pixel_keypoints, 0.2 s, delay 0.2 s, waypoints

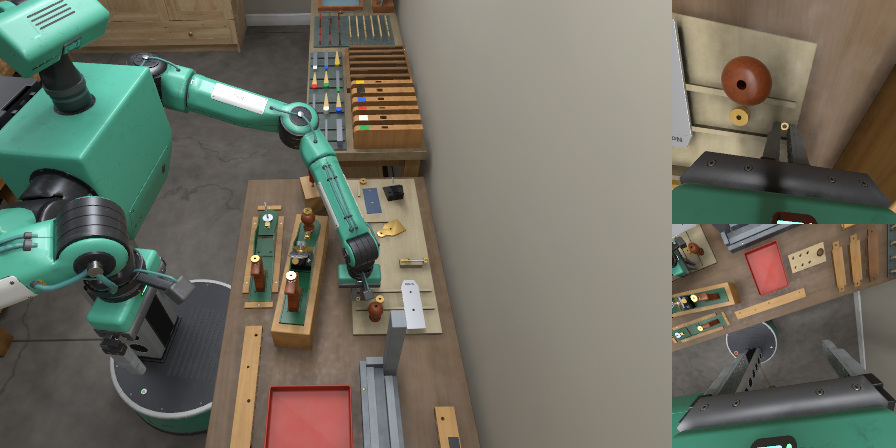R -268 151 657, 1 65 76, -12 75 -65, 110. L 63 202 1268, 1 66 75, -100 1 0, 10. Base. Camera 1116, -1 -65 -76

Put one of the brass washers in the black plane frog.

R287585500333597500299716500 L522553479517591481524591481 B500499500
